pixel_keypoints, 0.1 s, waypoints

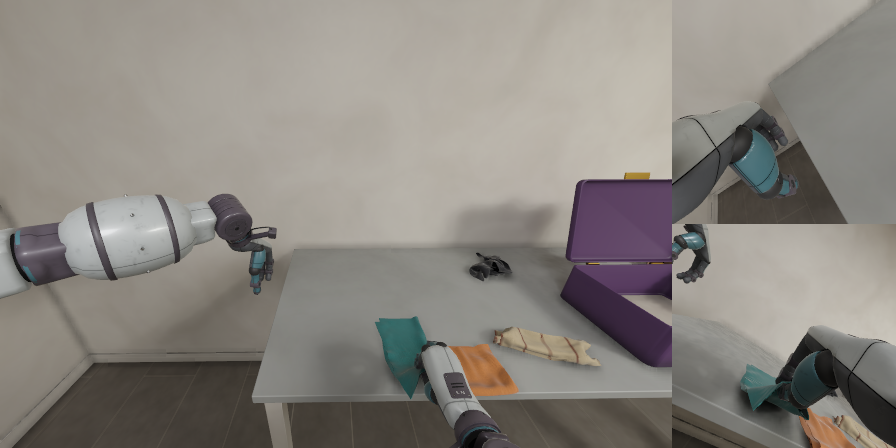R 196 322 550, 1 41 91, 1 -91 41, 0, tips 16 45 153, 28 60 154, 5 63 154. L -221 170 721, -1 97 25, -3 25 -97, 56, tips 21 -20 153, 30 -96 154, 6 -97 154. Base. Head 0 24. Camera 1392, 0 -91 -41

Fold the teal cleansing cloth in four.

R600672553584699511582679525t508527490i501483493m501493497 L422526502421593500429575500t500500500i500500500m500500500 B500500500 E497503
